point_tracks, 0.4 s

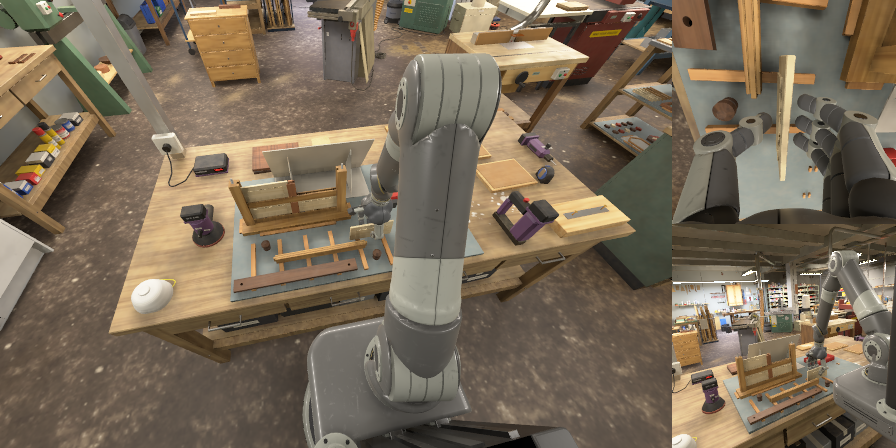R 133 11 943, -3 51 86, -20 -85 49, 31, tips 0 -28 176, 30 26 178, 0 26 178, -30 26 178. Base. Head -11 53. Camera 847, 0 -60 -80
0: (376.0, 208.0, 0.839)
1: (372.5, 231.8, 0.930)
2: (368.8, 220.2, 0.955)
3: (0.000, -0.028, 0.176)
4: (0.030, 0.026, 0.178)
5: (0.000, 0.026, 0.178)
6: (-0.030, 0.026, 0.178)
base: (0.000, 0.000, 0.000)
head: (-0.190, 0.930)

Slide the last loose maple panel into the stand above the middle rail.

0: (376.0, 208.1, 0.839)
1: (372.1, 230.5, 0.933)
2: (369.2, 221.5, 0.953)
3: (0.000, -0.022, 0.176)
4: (0.030, 0.018, 0.178)
5: (0.000, 0.019, 0.178)
6: (-0.030, 0.018, 0.178)
